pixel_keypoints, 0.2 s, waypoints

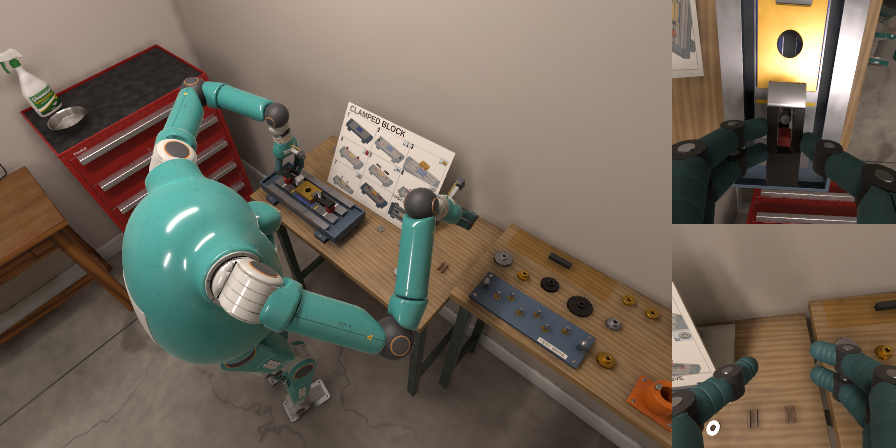R 324 -31 1055, 60 5 80, 66 54 -53, 41, tips 0 -30 145, 12 29 146, -12 29 147. L -151 -179 1375, 10 60 79, -69 61 -38, 22, tips 0 20 145, 12 -19 146, -12 -19 146. Base. Camera 1066, -11 -62 -78

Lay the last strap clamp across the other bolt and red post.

R604475500611471502632491498t500499500i500500500m500500500 L449386508453428510459421506t500481492i500515495m500517493 B500500500
